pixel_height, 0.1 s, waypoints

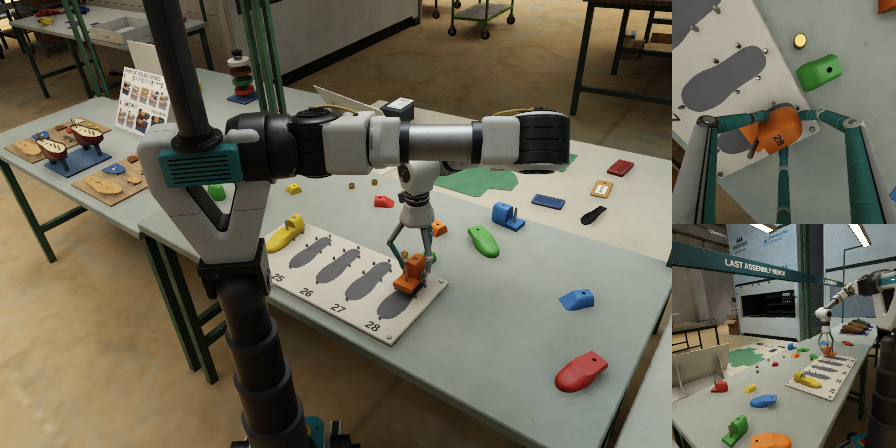R 127 889 1066, -1 100 -1, 99 1 -17, 50, tips 0 -31 199, 26 15 199, -29 16 199. Base. Camera 954, -5 57 82, 100 10 0

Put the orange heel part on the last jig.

R415267063500500500485t499513497i485491496m517488495 B500500500
